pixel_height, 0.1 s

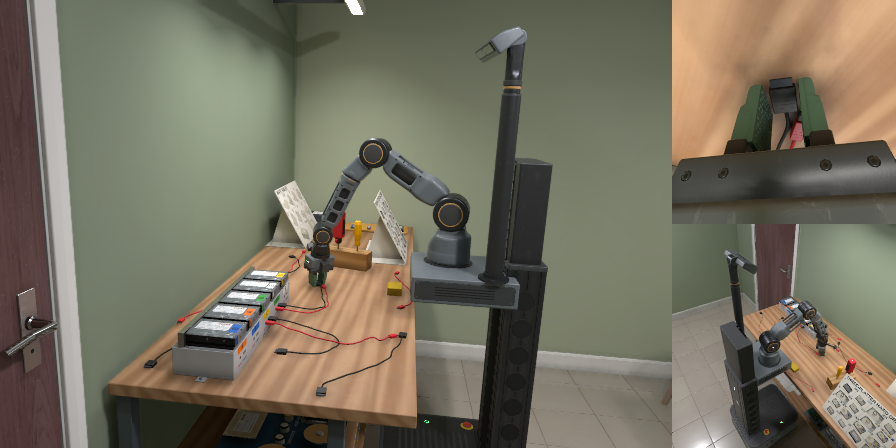R -50 582 1783, -9 99 14, 83 0 56, 27. Base. Camera 598, 1 20 98, 100 -3 0

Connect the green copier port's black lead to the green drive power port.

R317281015 B500500500
